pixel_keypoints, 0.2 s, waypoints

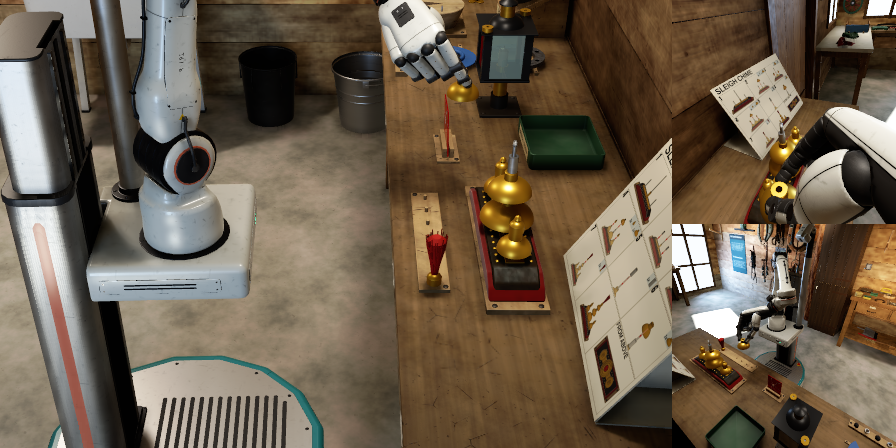R 238 -282 1760, 61 62 49, 8 57 -82, 6, tips 21 46 176, 22 84 178, 9 64 89, -14 60 79, -31 59 72. Base. Camera 1040, -1 -82 -57

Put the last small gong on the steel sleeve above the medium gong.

R595218473632286469633294472t501514496i502486495m500500500r500500500l501499501 B500500500
